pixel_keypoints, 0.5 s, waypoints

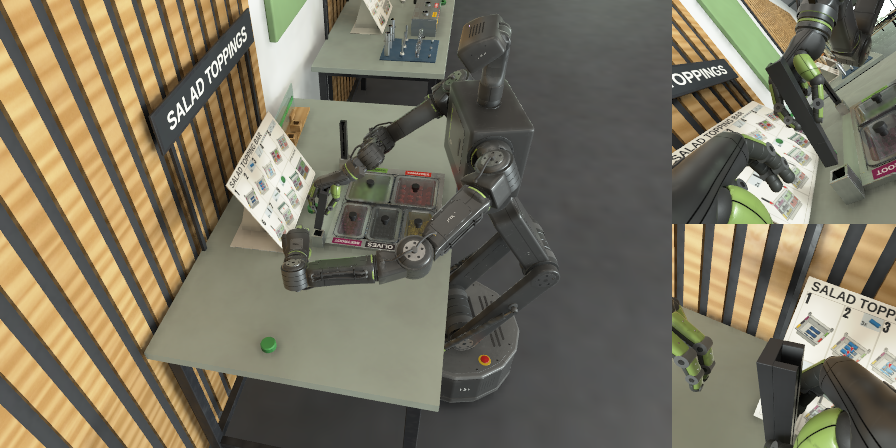R -45 -43 1529, -22 89 39, -97 -25 3, 18, tips 15 31 124, 24 63 125, 6 64 125, -10 42 56, -22 42 51. L -91 66 1457, 1 22 97, 8 97 -22, 43, tips 15 -18 124, 24 -75 125, 6 -75 126, -10 -40 66, -22 -39 60. Base. Camera 2019, -5 -73 -68

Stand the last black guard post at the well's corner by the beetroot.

R492428505486485505479481504t504533485i497482493m499483492r500500500l501499501 L464521500468547501467519500t500500500i500500500r500500500l501500500 B500500500
